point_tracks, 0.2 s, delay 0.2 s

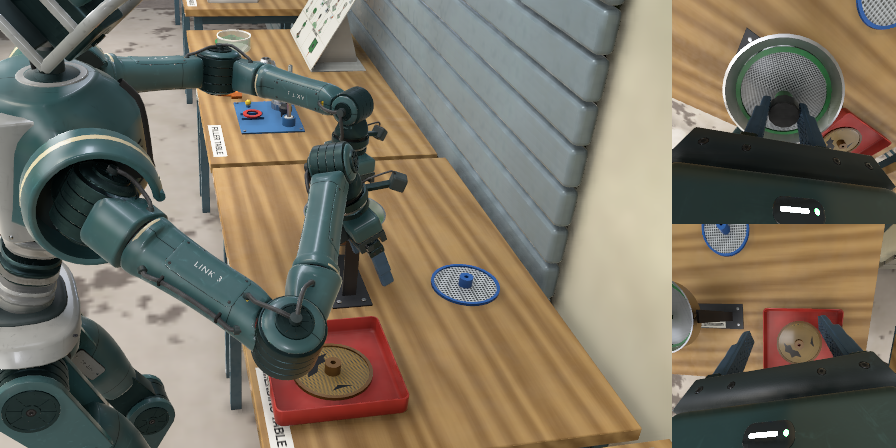R 58 60 1322, 30 71 63, 43 49 -76, 90. L 18 -35 1573, -6 86 51, 54 45 -71, 37. Base. Camera 941, 6 -86 -52
0: (349.1, 206.7, 1.246)
1: (355.2, 242.7, 1.364)
2: (386.3, 278.2, 1.280)
10: (348.4, 149.3, 1.512)
11: (352.4, 211.5, 1.553)
12: (336.4, 198.8, 1.593)
base: (0.000, 0.000, 0.000)

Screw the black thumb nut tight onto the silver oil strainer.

10: (348.4, 149.3, 1.512)
11: (354.8, 213.2, 1.548)
12: (334.1, 197.2, 1.598)
